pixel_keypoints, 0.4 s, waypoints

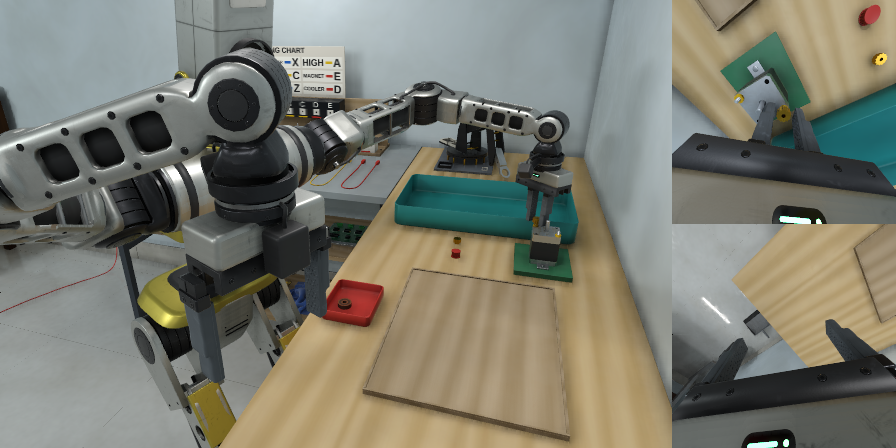R -61 96 441, 3 91 42, 68 -32 65, 110. L 458 -14 1111, 3 91 42, -47 -36 81, 26. Base. Camera 1369, -3 -91 -42

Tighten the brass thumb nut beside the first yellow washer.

L706414499689489486709489514
